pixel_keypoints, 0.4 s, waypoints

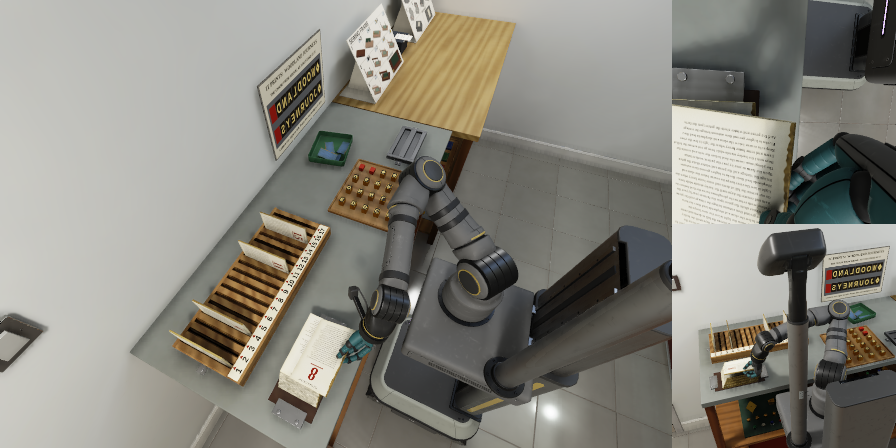R 15 308 742, -77 60 22, 55 45 71, 1, tips 13 33 104, 17 47 104, 3 45 105. Base. Camera 887, -4 -59 -81

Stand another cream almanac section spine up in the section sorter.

R545648419496671455500677440t501509497i500494498m500497499 B500500500
